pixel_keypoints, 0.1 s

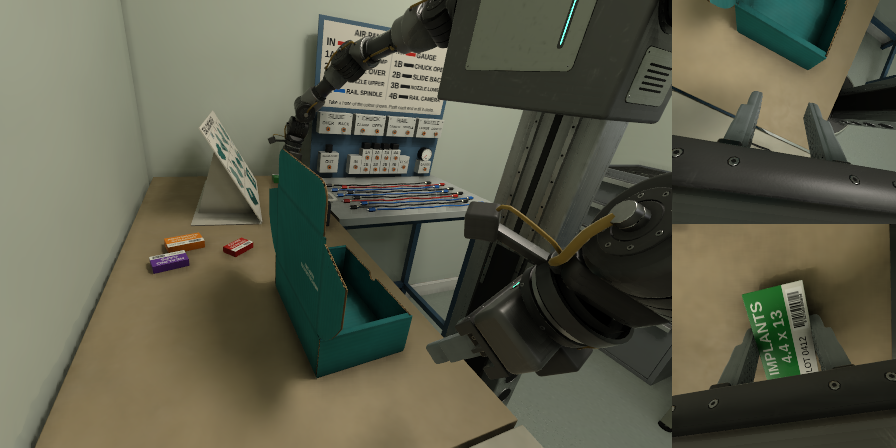R -214 -191 1282, -31 90 31, -36 -42 84, 51. L 130 124 337, -32 51 80, 80 -30 51, 45. Base. Camera 394, 10 -91 -41

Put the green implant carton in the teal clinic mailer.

R455369484449416488447410480 L715619499 B500500500
